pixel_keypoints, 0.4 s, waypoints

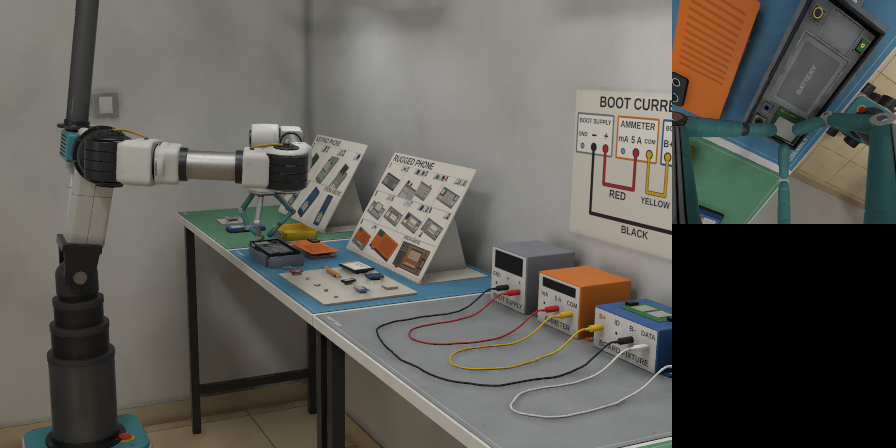R -197 57 2290, -3 96 27, -92 8 -38, 22, tips 0 -17 167, 16 9 167, -16 9 167. Base. Camera 518, 0 -98 -19

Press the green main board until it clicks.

R426468502431532498421533500t500508500i494496500m506497500 B500500500
